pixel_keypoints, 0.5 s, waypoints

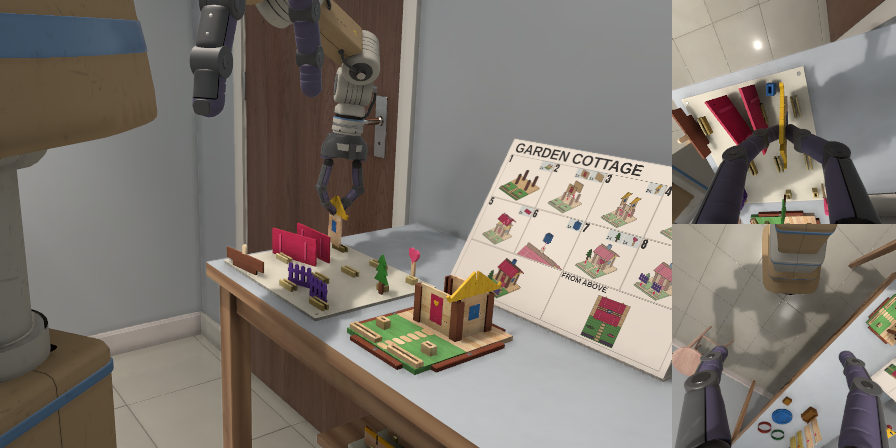R -44 -91 427, -3 96 27, 34 -25 91, 126, tips 0 -74 146, 0 74 147. L 2 -31 1299, -13 96 23, 91 2 41, 0, tips 0 7 145, 0 -7 146. Base. Camera 417, 3 -96 -28

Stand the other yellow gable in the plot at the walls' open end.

R432079500 L530372427525469430520471423t500475484i500536474 B500500500
